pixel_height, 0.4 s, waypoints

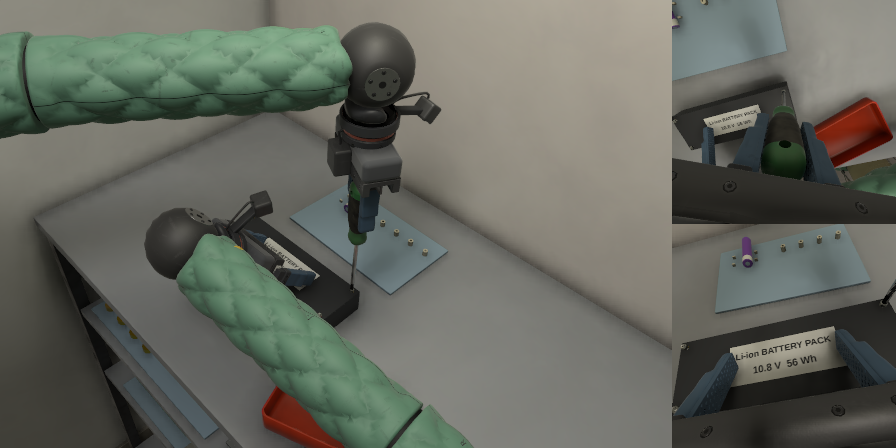R -59 642 633, 53 65 54, 72 0 -70, 100. L 51 504 585, 0 100 0, 29 0 -96, 32. Base. Camera 698, 2 67 74, 100 -4 0

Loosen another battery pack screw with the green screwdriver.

R281260051500500501500 L358213190500392500469 B500500500
